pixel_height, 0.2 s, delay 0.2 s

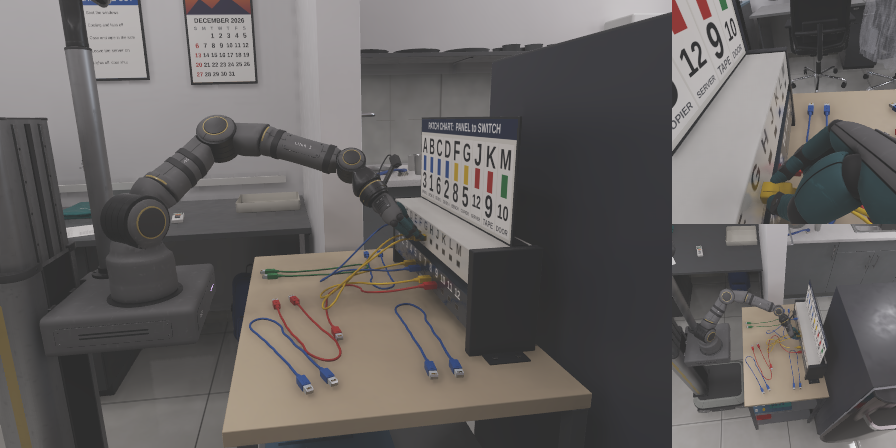R 169 244 913, 75 66 7, -10 22 -97, 0, tips 7 31 103, 13 50 106, 5 38 53. Base. Camera 394, -1 23 97, 100 3 0

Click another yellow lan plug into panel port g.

R421233149500499499499t510533481i509464476m500500500 B500500500
